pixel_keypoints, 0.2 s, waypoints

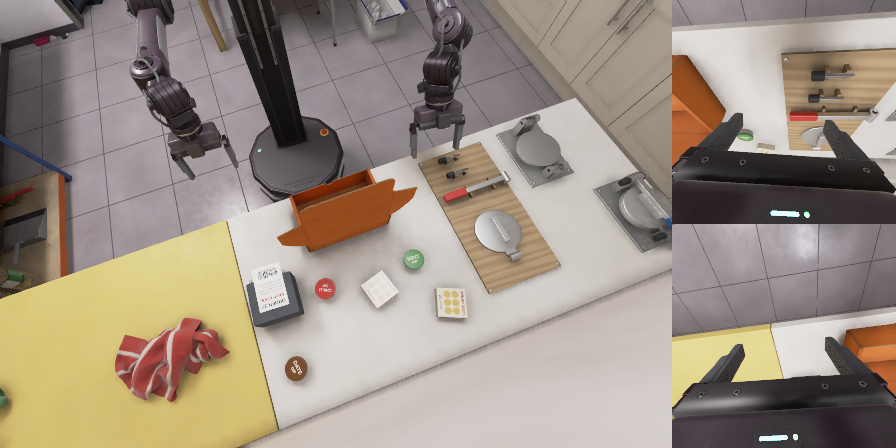R -331 -149 807, 12 57 81, 96 -28 6, 110. L 276 -209 834, 14 75 65, 98 -21 3, 110. Base. Camera 847, -5 -35 -93

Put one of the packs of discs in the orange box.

R354362500353426500401406500 L601322500 B509499501
